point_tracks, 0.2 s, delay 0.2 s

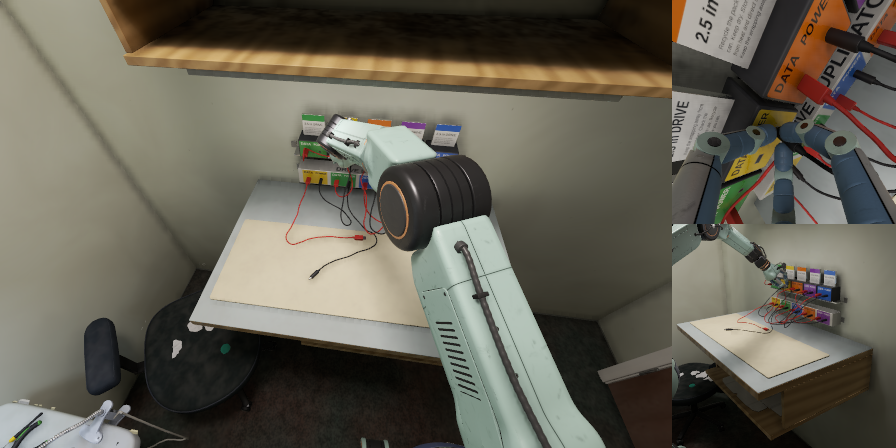R 43 -211 866, 15 -7 99, -14 99 9, 9, tips 0 -17 146, 11 -2 144, -8 4 143. Base. Head 8 50. Camera 1555, 0 -65 -76
0: (344.2, 147.7, 0.748)
1: (349.6, 150.6, 0.864)
2: (348.3, 159.9, 0.867)
3: (0.000, -0.017, 0.146)
4: (0.011, -0.002, 0.144)
5: (-0.008, 0.004, 0.143)
base: (0.000, 0.000, 0.000)
head: (0.141, 0.871)

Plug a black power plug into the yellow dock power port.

0: (344.7, 146.4, 0.751)
1: (350.2, 146.7, 0.868)
2: (348.1, 161.4, 0.872)
3: (0.000, -0.021, 0.146)
4: (0.021, 0.004, 0.143)
5: (-0.018, 0.010, 0.142)
